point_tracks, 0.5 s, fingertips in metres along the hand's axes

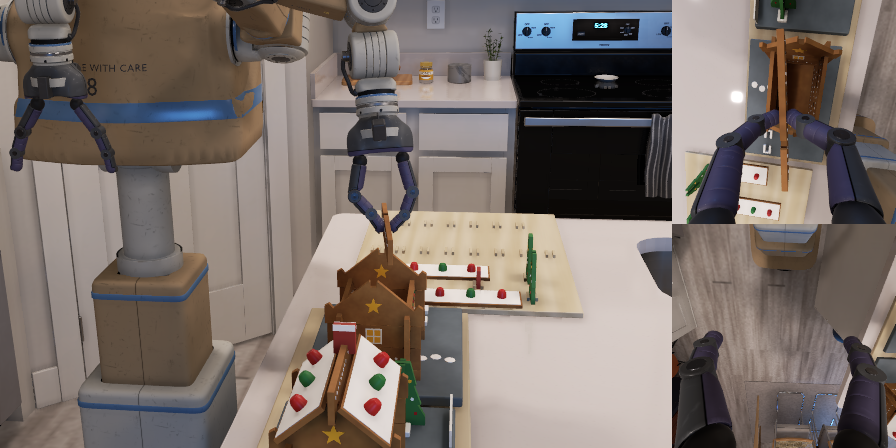R -405 -91 1342, 2 95 31, 99 2 -13, 126, tips 0 -74 146, 0 74 147. L 70 -3 1266, 8 100 1, -100 8 1, 2, tips 0 9 146, 0 -10 146. Base. Camera 604, -2 -95 -30
0: (53.6, 81.1, 1.305)
1: (16.1, 161.0, 1.351)
2: (109.7, 162.5, 1.333)
3 thumb: (0.000, -0.074, 0.146)
4 index: (0.000, 0.074, 0.147)
10: (378.5, 135.9, 1.265)
11: (377.3, 221.8, 1.267)
12: (392.9, 220.6, 1.266)
13 thumb: (0.000, 0.009, 0.146)
14 index: (0.000, -0.010, 0.146)
base: (0.000, 0.000, 0.000)

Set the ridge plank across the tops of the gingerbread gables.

0: (53.6, 80.9, 1.306)
1: (16.2, 160.8, 1.352)
2: (109.7, 162.3, 1.333)
10: (373.8, 141.6, 1.240)
11: (369.2, 229.0, 1.241)
12: (383.7, 228.6, 1.239)
13 thumb: (0.000, 0.001, 0.142)
14 index: (0.000, 0.002, 0.141)
